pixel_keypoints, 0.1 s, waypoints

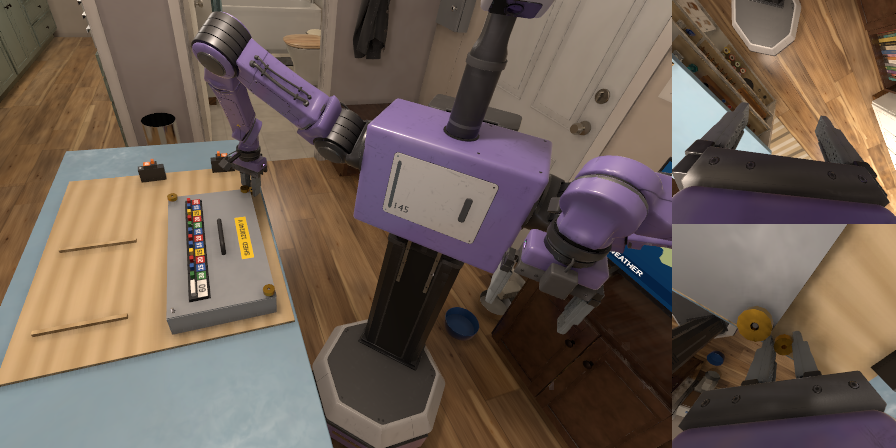R -268 -110 1147, -9 75 66, -89 -35 28, 26. L 290 125 547, -9 75 66, 88 36 -29, 94. Base. Camera 1562, 9 -75 -66

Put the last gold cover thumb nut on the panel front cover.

R411364446416420453410417447 L730541498730648499652599499 B500500500
